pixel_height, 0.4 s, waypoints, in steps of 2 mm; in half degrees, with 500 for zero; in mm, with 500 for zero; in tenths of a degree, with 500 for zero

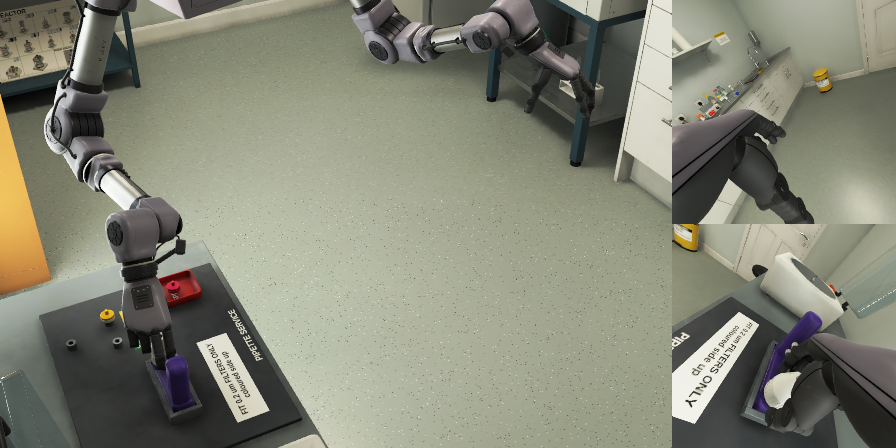R -335 1137 1162, -1 100 1, 31 1 -95, 47, tips 15 16 124, 23 78 125, 5 78 125, -11 40 66, -27 37 59. L 435 929 1626, 6 99 -12, -94 9 32, 96, tips 15 12 123, 26 -105 124, 5 -106 125, -16 -106 122, -40 -102 103. Base. Camera 1990, -1 60 80, 100 2 0

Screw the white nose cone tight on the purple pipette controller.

R162349426501405498499t500500500i499500501m500501500r500500500l500500499 L557109530500500500500 B500500500
